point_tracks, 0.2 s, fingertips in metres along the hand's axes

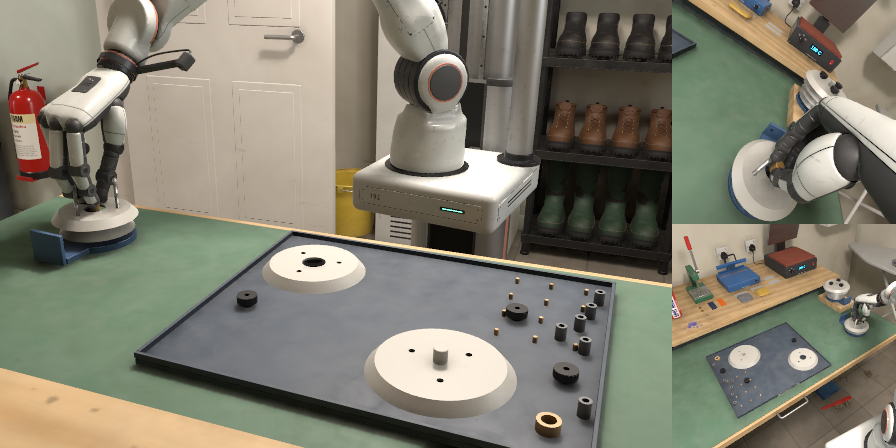R -381 -50 1110, -3 96 27, -51 22 -83, 3, tips 22 54 176, 33 80 178, 9 77 177, -14 61 79, -31 59 72. Base. Camera 1263, 0 -93 -36
0: (87.9, 114.9, 1.077)
1: (98.6, 190.0, 1.119)
2: (86.9, 192.7, 1.100)
3 thumb: (0.022, 0.054, 0.176)
4 index: (0.033, 0.080, 0.178)
5 middle: (0.009, 0.077, 0.177)
6 ring: (-0.014, 0.061, 0.079)
7 little: (-0.031, 0.059, 0.072)
base: (0.000, 0.000, 0.000)

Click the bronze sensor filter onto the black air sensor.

0: (88.6, 119.5, 1.079)
1: (99.0, 194.4, 1.121)
2: (88.9, 196.9, 1.104)
3 thumb: (0.022, 0.074, 0.169)
4 index: (0.031, 0.067, 0.174)
5 middle: (0.008, 0.070, 0.174)
7 little: (-0.030, 0.059, 0.073)
